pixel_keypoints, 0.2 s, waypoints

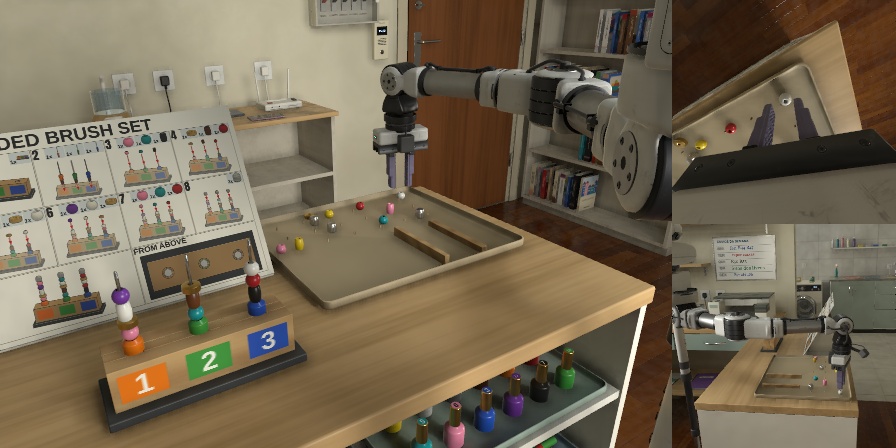R 144 -96 1184, 5 92 40, 97 -14 21, 28. Base. Camera 426, -3 -92 -39

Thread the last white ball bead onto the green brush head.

R564370507 B500500500
